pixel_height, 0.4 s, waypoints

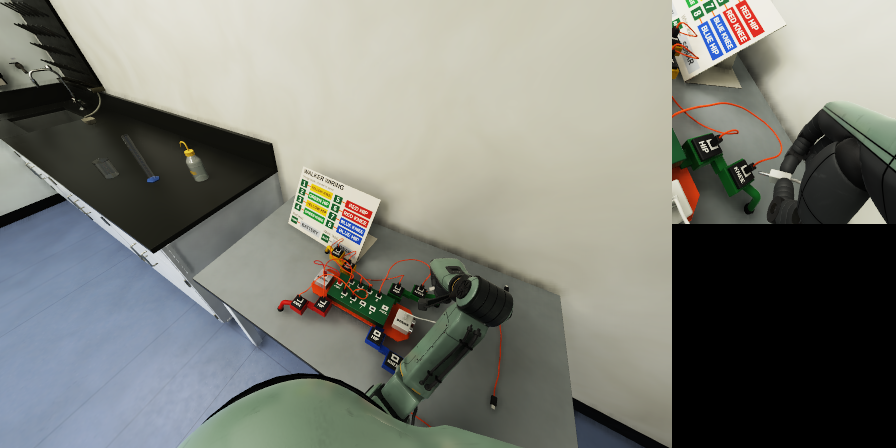R 298 599 344, 17 98 10, 8 -11 99, 0, tips 22 42 128, 25 67 131, 8 54 76, -14 52 68. Base. Head -24 44. Camera 807, 0 69 72, 100 0 0

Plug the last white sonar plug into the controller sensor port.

R416281214516456465500t502509496i502490494m500500500r500499500 B500500500
